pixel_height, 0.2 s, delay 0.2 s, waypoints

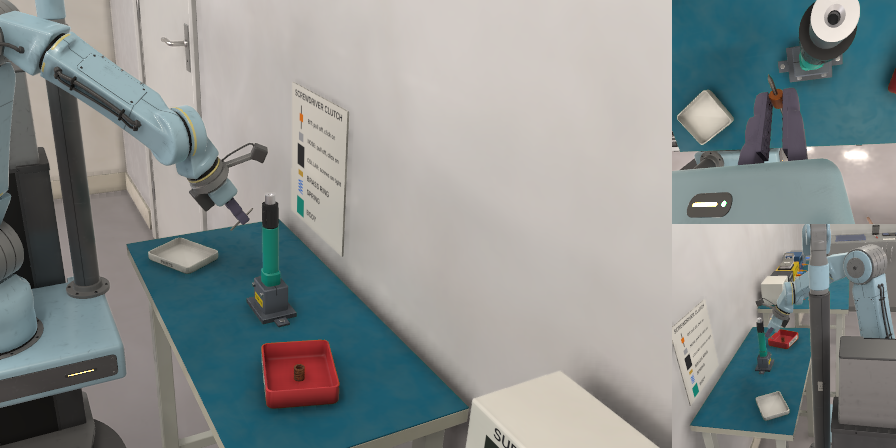R -152 485 1101, 47 83 29, 49 2 -87, 11. Base. Camera 669, 1 41 91, 100 -3 0

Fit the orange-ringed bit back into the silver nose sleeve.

R240191241523491462489 B500500500
